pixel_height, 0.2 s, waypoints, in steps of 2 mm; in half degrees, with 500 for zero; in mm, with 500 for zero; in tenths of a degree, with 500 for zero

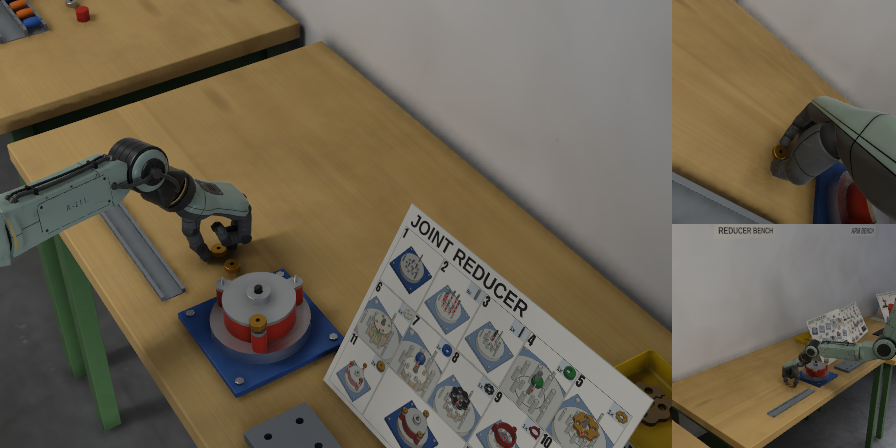R -194 1136 1252, 0 100 0, 84 1 54, 15, tips 19 32 148, 20 80 150, 8 52 89, -14 48 79. Base. Camera 1975, 0 66 76, 100 0 0

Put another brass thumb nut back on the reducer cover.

R218245420500500500488t500510500i500495500m500500500r500500500 B500500500
